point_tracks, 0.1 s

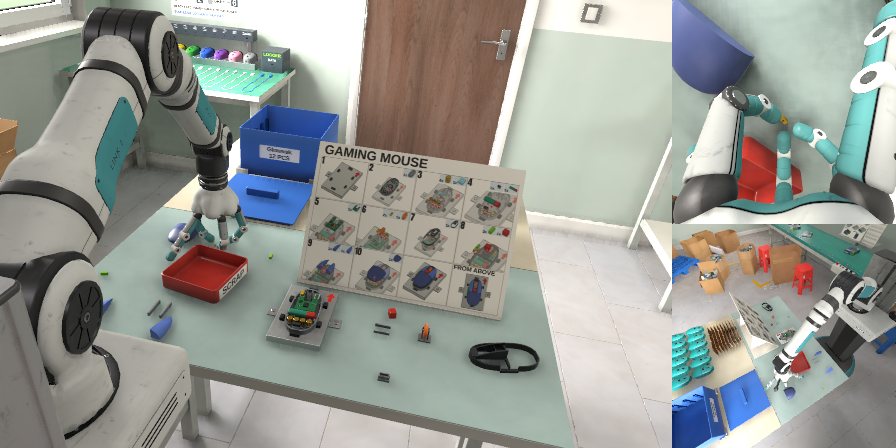R -272 45 1191, -6 87 50, 89 27 -37, 21, tips 0 -19 133, 112 -37 129, 11 15 133, -11 15 133, -112 -37 129. Base. Camera 659, 7 -86 -50
0: (214.0, 196.1, 1.131)
1: (209.6, 240.1, 1.198)
2: (224.1, 245.3, 1.183)
3: (0.000, -0.019, 0.133)
4: (0.112, -0.037, 0.129)
5: (0.011, 0.015, 0.133)
6: (-0.011, 0.015, 0.133)
7: (-0.112, -0.037, 0.129)
base: (0.000, 0.000, 0.000)

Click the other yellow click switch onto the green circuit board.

0: (214.2, 199.1, 1.135)
1: (209.9, 242.7, 1.202)
2: (224.4, 247.9, 1.187)
3: (0.000, -0.018, 0.133)
4: (0.112, -0.036, 0.130)
